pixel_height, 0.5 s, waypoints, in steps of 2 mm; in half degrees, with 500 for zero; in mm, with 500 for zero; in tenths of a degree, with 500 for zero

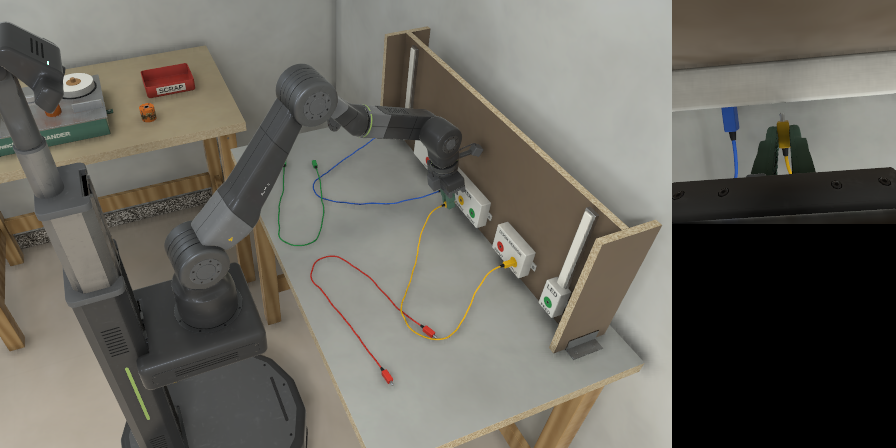R 301 1010 1163, 22 97 8, 38 0 -93, 12. Base. Camera 1902, 0 68 73, 100 0 0

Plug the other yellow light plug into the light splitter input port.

R450200446500500500488 B500500500
